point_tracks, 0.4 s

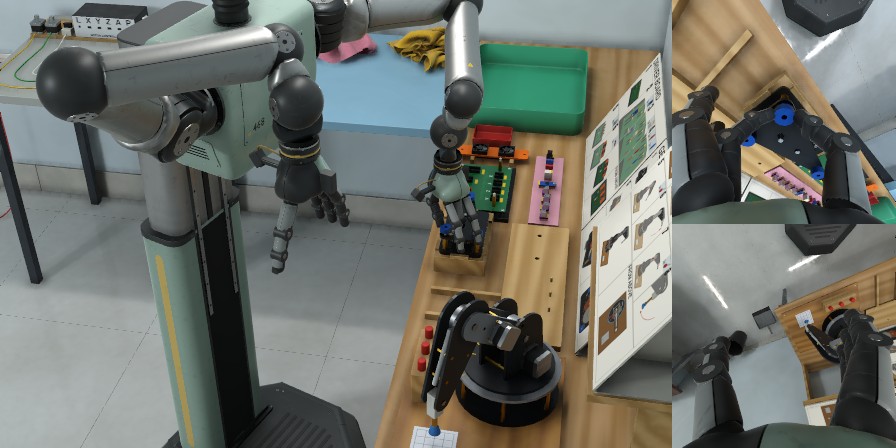R -46 21 1533, 4 82 57, 54 -50 68, 126, tips 0 -75 145, 23 74 147, 0 74 147, -23 74 147. L 238 3 2161, 4 82 57, -55 -46 69, 19, tips 0 20 144, 23 -78 144, 0 -17 145, -23 -81 144. Camera 1353, -4 -82 -57
0: (300.4, 169.9, 1.465)
1: (277.9, 261.4, 1.484)
2: (330.8, 213.0, 1.583)
3: (0.000, -0.075, 0.145)
4: (0.023, 0.074, 0.147)
5: (0.000, 0.074, 0.147)
6: (-0.023, 0.074, 0.147)
10: (446.4, 177.8, 2.092)
11: (439.4, 220.4, 2.175)
12: (450.7, 228.7, 2.148)
13: (0.000, 0.020, 0.144)
14: (0.023, -0.078, 0.144)
15: (0.000, -0.017, 0.145)
16: (-0.023, -0.081, 0.144)

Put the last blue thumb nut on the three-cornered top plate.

0: (300.1, 169.9, 1.465)
1: (277.6, 261.4, 1.484)
2: (330.6, 213.0, 1.583)
10: (446.1, 179.5, 2.094)
11: (441.3, 223.6, 2.171)
12: (448.2, 228.7, 2.155)
13: (0.000, 0.005, 0.139)
15: (0.000, 0.004, 0.137)
